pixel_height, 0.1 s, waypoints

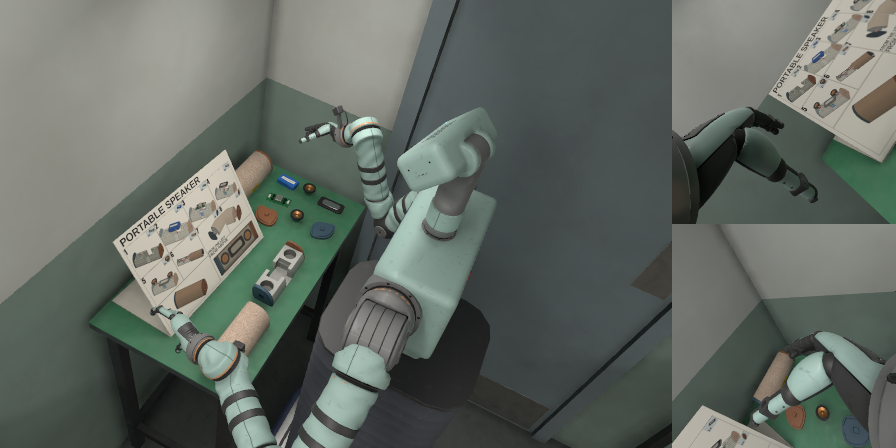R 82 927 1206, -88 47 1, 19 34 92, 81, tips 13 -10 103, 18 89 104, 3 90 105. L -182 1103 668, -53 80 29, 56 59 -59, 81, tips 13 10 103, 18 -89 104, 3 -89 105. Base. Camera 1263, 13 72 69, 98 -18 0

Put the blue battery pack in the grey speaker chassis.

R305134337500500500500 L164345132481508509500 B501500500
